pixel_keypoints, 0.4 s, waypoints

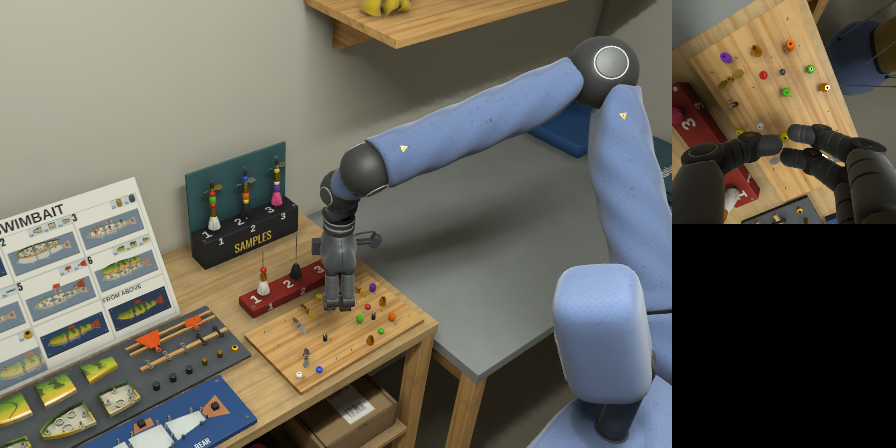R -3 152 1449, -5 81 58, 15 58 -80, 0, tips 0 -13 158, 15 13 159, -15 7 158. Base. Camera 1937, 5 -81 -59

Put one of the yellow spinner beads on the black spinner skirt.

R459438527459508524459514528t500503498i500496498m500500500 B500500500
